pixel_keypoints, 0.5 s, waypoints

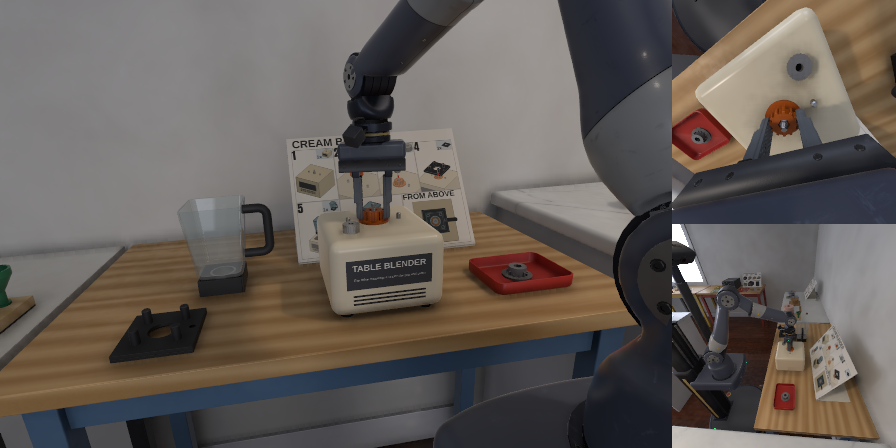R 66 -23 677, 5 95 29, -99 2 12, 36. Camera 335, -5 -95 -29

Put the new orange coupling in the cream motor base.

R534376500555478499517479501
